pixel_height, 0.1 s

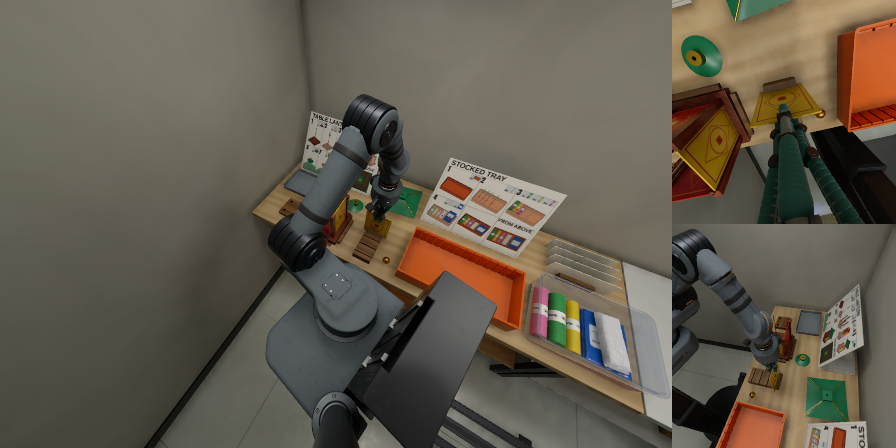R 173 737 528, 1 100 3, 100 -1 1, 8. Camera 882, 0 83 56, 100 0 0

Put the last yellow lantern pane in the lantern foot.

R378215157500500500492
